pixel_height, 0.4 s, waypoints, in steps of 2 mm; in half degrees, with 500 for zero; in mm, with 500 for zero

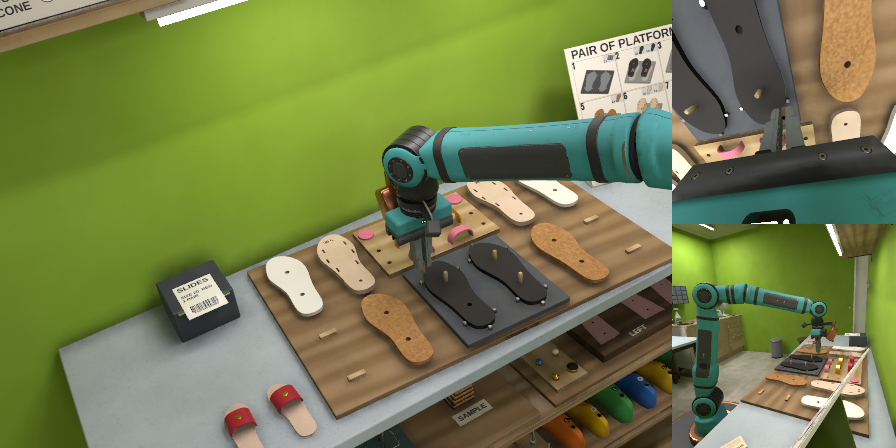R 47 849 1034, 0 100 1, -90 0 -43, 6. Camera 1746, -8 58 81, 99 13 0

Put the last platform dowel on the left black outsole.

R465286447499500500494
